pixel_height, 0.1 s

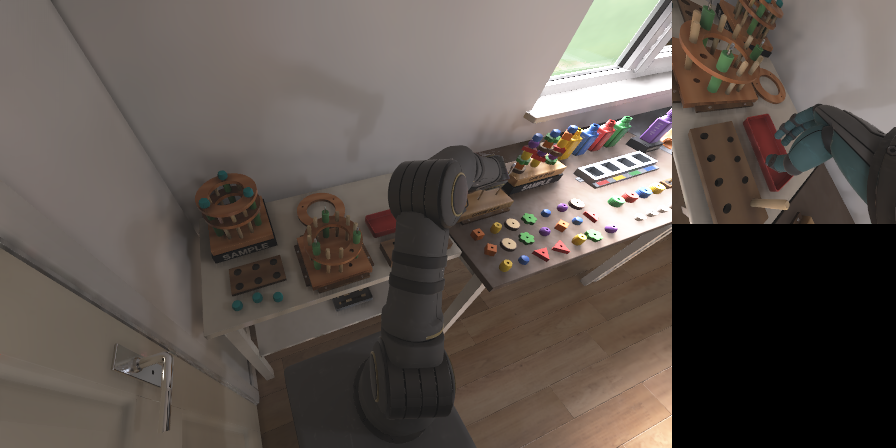R 244 571 532, -1 100 0, -74 -1 67, 24, tips 13 21 104, 20 57 105, 5 58 106. Base. Camera 744, 0 76 64, 100 0 0

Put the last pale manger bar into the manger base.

R438205165500496499501t500501500i500500500m500500500 B500500500
